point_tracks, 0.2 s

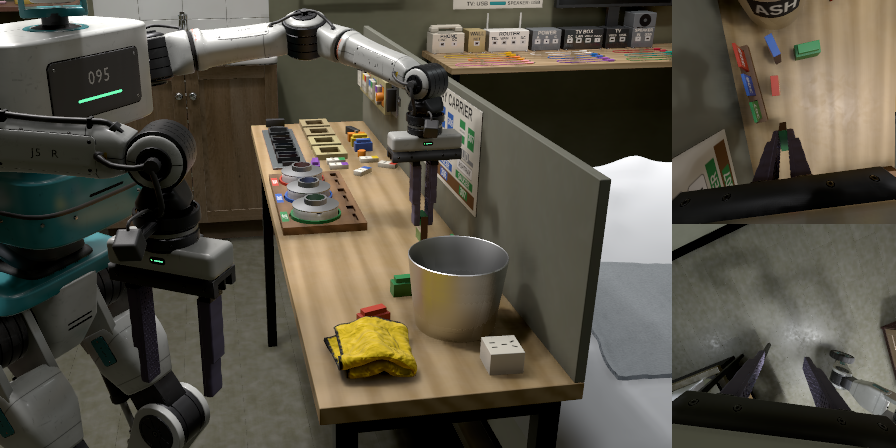R -175 171 876, 0 93 36, -93 -13 34, 70. L 163 -12 1474, 1 93 36, -99 7 -15, 13. Base. Camera 606, 0 -93 -36
0: (171.6, 278.1, 0.832)
1: (215.1, 382.5, 0.861)
2: (146.3, 366.7, 0.891)
10: (423.0, 155.8, 1.430)
11: (412.6, 217.4, 1.471)
12: (429.6, 216.2, 1.476)
base: (0.000, 0.000, 0.000)

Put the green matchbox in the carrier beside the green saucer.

0: (171.5, 278.0, 0.832)
1: (215.2, 382.3, 0.861)
2: (146.2, 366.7, 0.891)
10: (406.8, 148.2, 1.469)
11: (397.5, 208.2, 1.511)
12: (412.5, 207.3, 1.515)
